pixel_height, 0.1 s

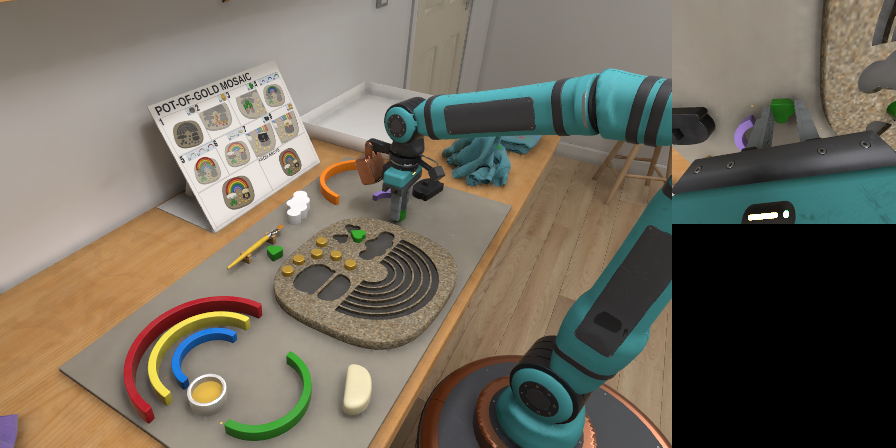R 161 615 953, -1 100 -1, -52 -1 -85, 29. Camera 645, 1 57 82, 100 -2 0

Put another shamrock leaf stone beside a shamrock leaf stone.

R399202053500500500471
